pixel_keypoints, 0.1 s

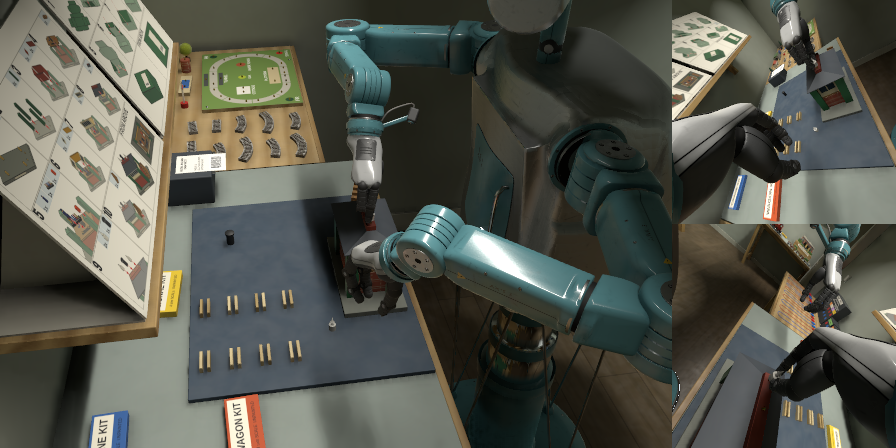R 59 -21 1243, 0 81 58, -11 58 -81, 1, tips 15 35 124, 16 57 126, 6 44 66. L 57 113 1028, -3 77 63, 63 51 -59, 25, tips 15 -27 124, 21 -67 126, 4 -67 125. Base. Camera 915, -1 -80 -60

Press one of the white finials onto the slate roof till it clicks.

R533399503532481501531489504t501505498i501494498m500500500 L542520500548625499526598501t500500500i500500500m500500500
